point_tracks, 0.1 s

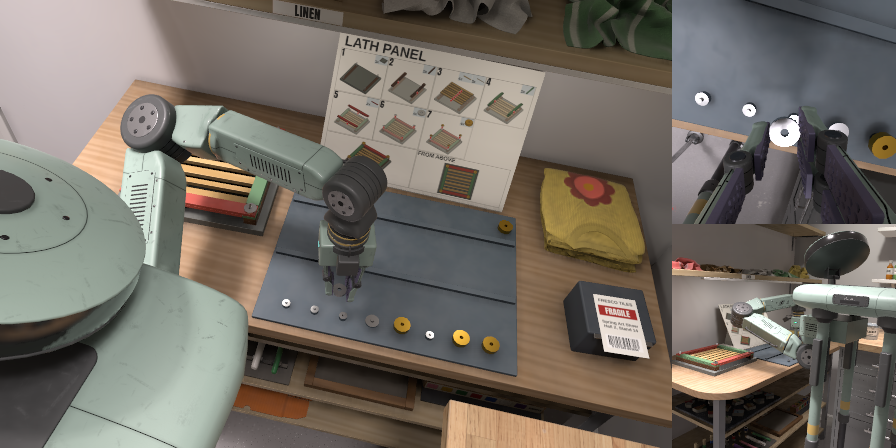R 7 105 934, -8 63 77, 100 1 9, 22. Base. Camera 1682, 8 -63 -77
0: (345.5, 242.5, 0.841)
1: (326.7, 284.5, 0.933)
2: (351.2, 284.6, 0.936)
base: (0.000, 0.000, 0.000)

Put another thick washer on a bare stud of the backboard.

0: (326.9, 217.2, 0.851)
1: (312.4, 261.1, 0.943)
2: (331.7, 261.3, 0.946)
